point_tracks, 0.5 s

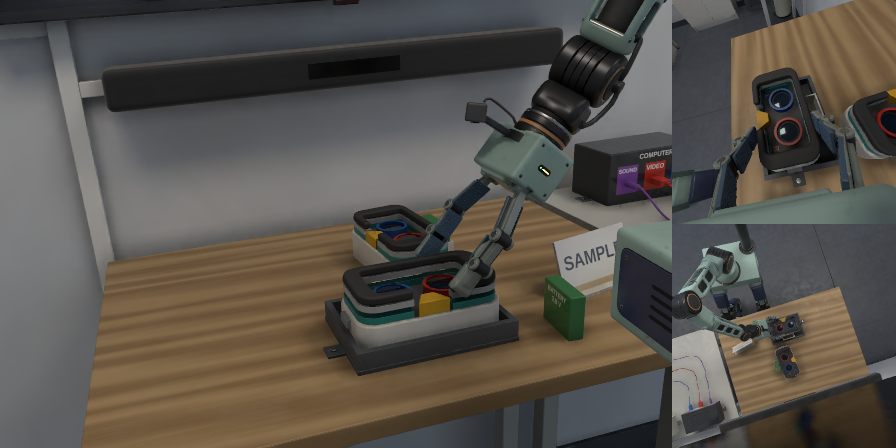R 135 48 782, -57 81 11, -27 -31 91, 91. Camera 409, -7 -94 -34
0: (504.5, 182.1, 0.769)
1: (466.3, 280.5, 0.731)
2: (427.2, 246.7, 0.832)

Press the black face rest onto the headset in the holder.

0: (504.4, 185.8, 0.770)
1: (464.3, 282.6, 0.737)
2: (428.7, 251.3, 0.829)
